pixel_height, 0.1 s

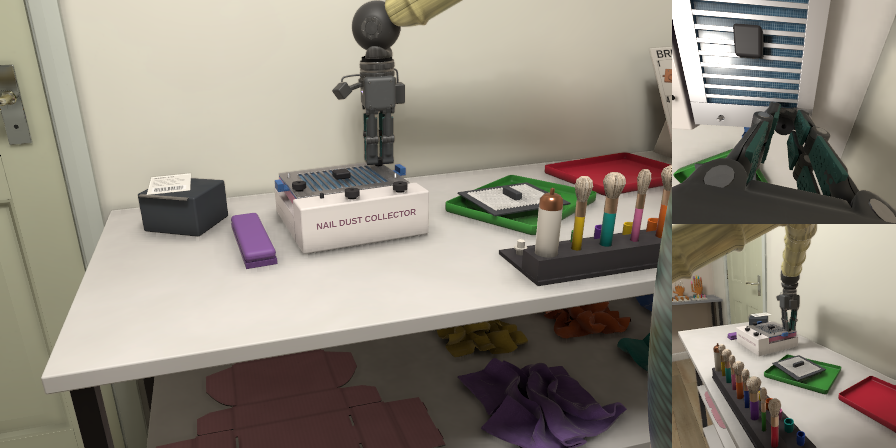R 70 279 1074, 0 100 1, -7 0 100, 22. Base. Camera 387, -2 37 93, 100 4 0

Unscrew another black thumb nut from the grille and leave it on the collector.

R377152107499447500497 B500500500
